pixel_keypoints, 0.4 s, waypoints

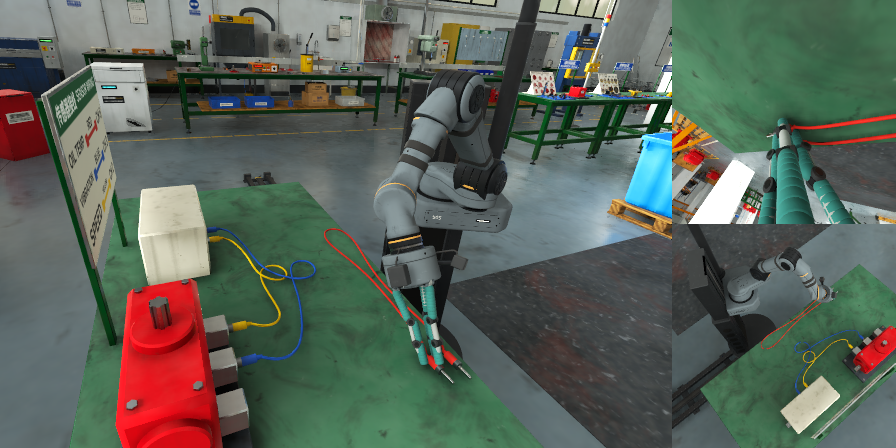R 179 244 686, 22 97 -6, -44 15 89, 18. Base. Camera 539, 6 -89 -45

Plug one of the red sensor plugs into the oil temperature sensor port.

R579578464594678475588675454 B500500500
